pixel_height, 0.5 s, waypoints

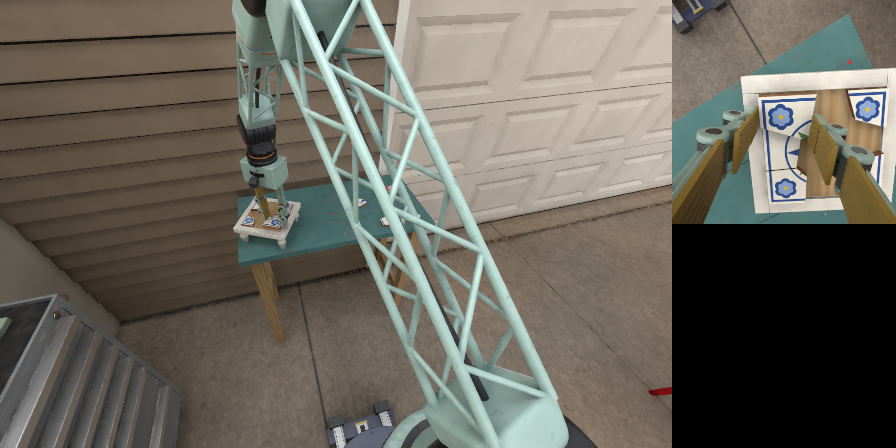R -222 677 740, 0 100 0, -92 0 40, 60. Camera 800, 0 69 72, 100 0 0

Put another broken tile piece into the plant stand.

R274218113500500500491
